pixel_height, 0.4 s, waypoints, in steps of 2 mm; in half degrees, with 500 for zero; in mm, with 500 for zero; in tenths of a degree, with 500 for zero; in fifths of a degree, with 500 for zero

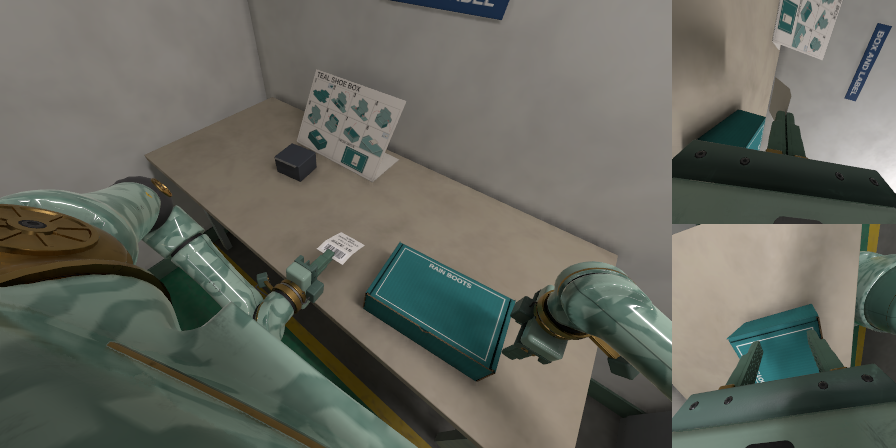R 344 527 164, 6 99 8, -63 10 -77, 63. L -18 534 350, 56 16 81, 9 -99 13, 0. Base. Head 35 50. Camera 1473, 0 77 64, 100 0 0

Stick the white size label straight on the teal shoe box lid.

R505314475501557505487 L363269473500499500499 B500499501
